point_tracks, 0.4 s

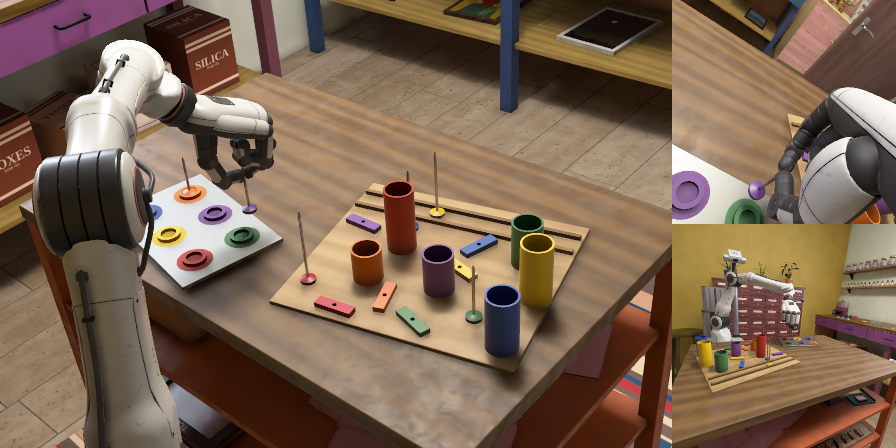R -145 -70 1518, 17 79 58, 83 -44 35, 0, tips 24 56 154, 26 76 156, 9 64 89, -14 60 80, -31 60 72. Base. Camera 902, -10 -81 -57
0: (228.2, 116.8, 1.448)
1: (240.6, 182.8, 1.515)
2: (251.2, 177.6, 1.522)
3: (0.024, 0.056, 0.154)
4: (0.026, 0.076, 0.156)
5: (0.009, 0.064, 0.089)
6: (-0.014, 0.060, 0.080)
7: (-0.031, 0.060, 0.072)
base: (0.000, 0.000, 0.000)

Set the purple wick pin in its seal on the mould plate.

0: (199.0, 114.8, 1.485)
1: (212.4, 178.8, 1.553)
2: (220.9, 172.5, 1.564)
3: (0.025, 0.064, 0.150)
4: (0.027, 0.069, 0.153)
6: (-0.015, 0.060, 0.079)
7: (-0.031, 0.059, 0.072)
